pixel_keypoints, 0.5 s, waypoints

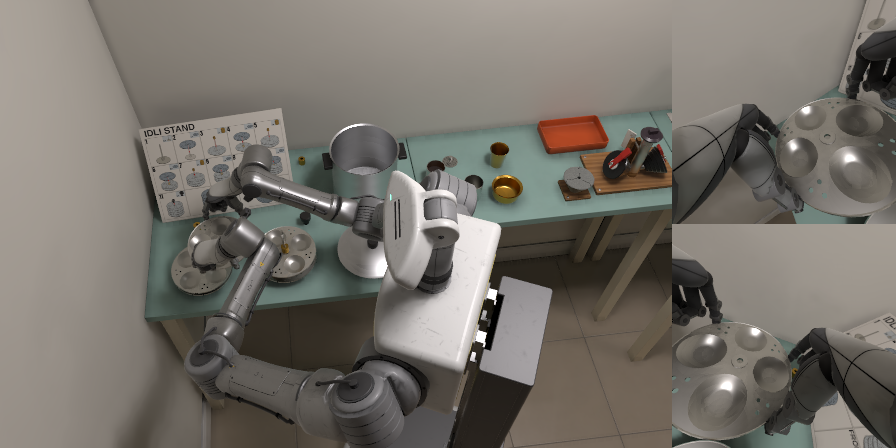R -313 -12 1779, 1 71 70, -99 -9 10, 63, tips 10 -3 134, 14 105 135, 7 47 76, -11 44 68. L -324 106 1697, 3 44 90, 100 -1 -3, 65, tips 10 5 134, 14 -107 135, 7 -47 76, -11 -44 67. Base. Camera 1564, -5 -59 -81

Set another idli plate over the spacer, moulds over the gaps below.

R427425480441479480419470484t500504501i502496501m500500500r500500500 L403505483425538481400532486t500496501i503504501m500500501r500500500 B500500500
